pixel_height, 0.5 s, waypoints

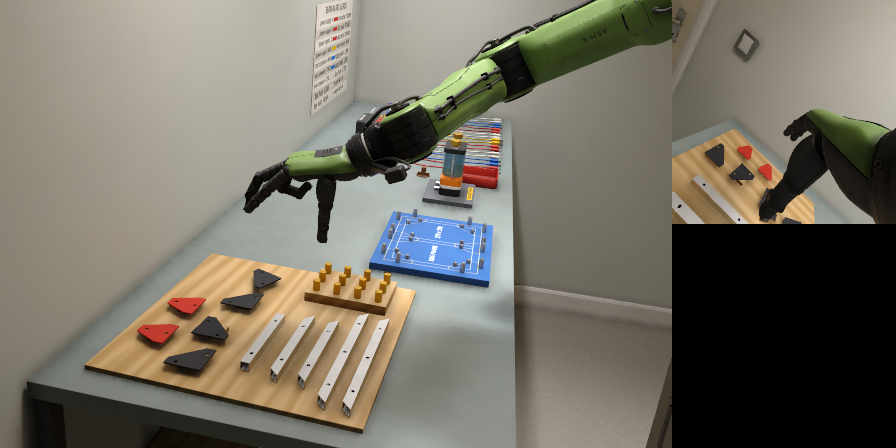R -47 375 973, -35 93 9, -93 -36 4, 96, tips 15 -12 123, 23 106 124, 6 106 125, -10 40 66. Base. Camera 592, 3 36 93, 100 -7 0

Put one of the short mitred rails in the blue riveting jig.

R290269141493525480500t500500500i500500500m500500500r500500500 B500500500
